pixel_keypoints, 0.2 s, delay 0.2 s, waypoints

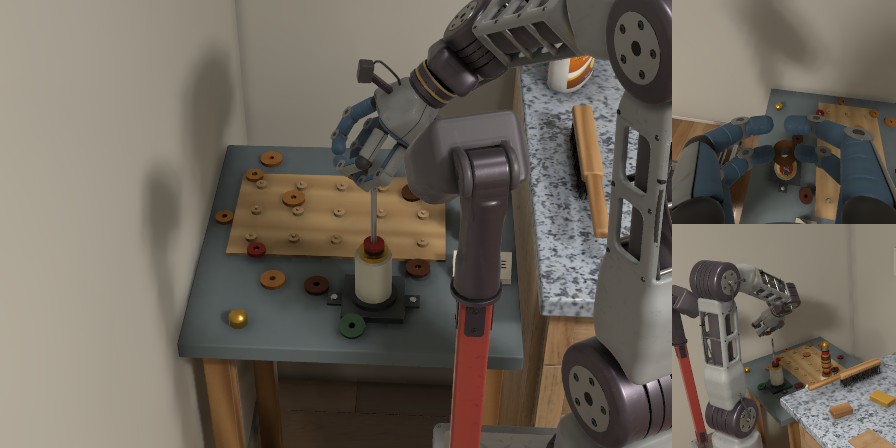R 9 -75 1462, -68 60 41, -10 -64 77, 9, tips 19 -17 129, 18 8 127, -18 19 131, -18 -18 130. Camera 1118, -2 -77 -64

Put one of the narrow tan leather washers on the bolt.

R580322501516423500514400502t500500500i500501501m500491496r500508497
